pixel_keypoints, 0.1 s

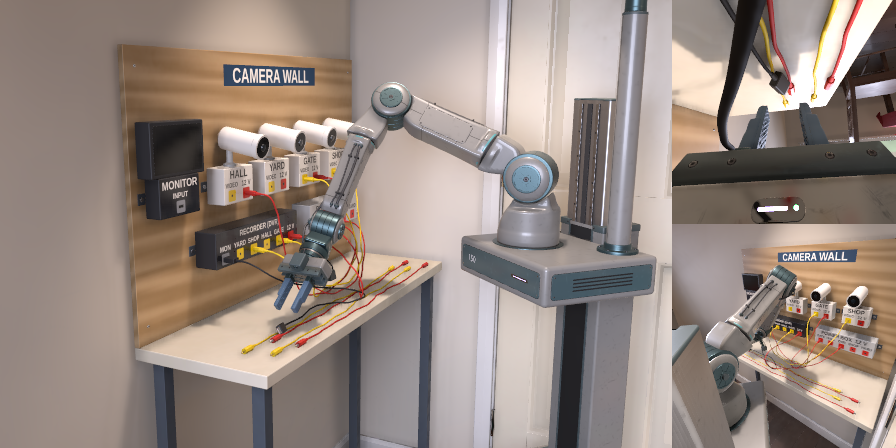R -108 180 1588, -39 77 -51, 85 9 -52, 36. Base. Camera 542, 0 -98 -19

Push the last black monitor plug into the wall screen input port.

R470563498
